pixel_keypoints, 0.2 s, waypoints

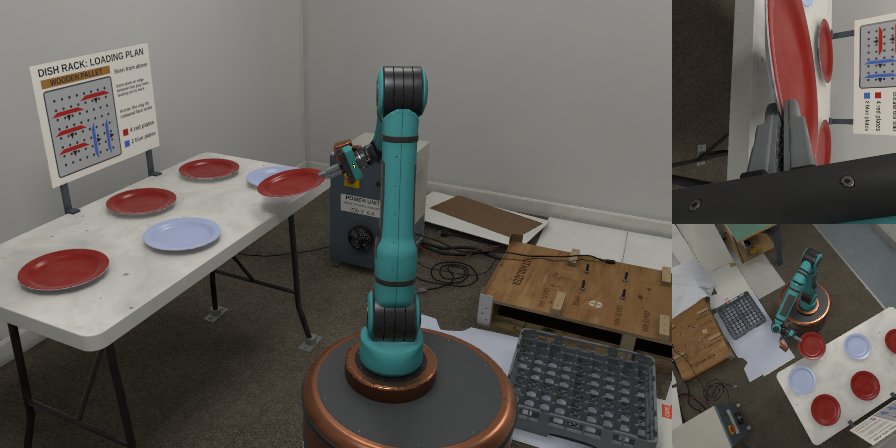R -43 -158 2064, -92 40 3, -37 -82 -44, 3. Base. Camera 1574, 0 -91 -42

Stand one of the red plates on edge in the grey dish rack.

R542408505510432502509428504 B500500500
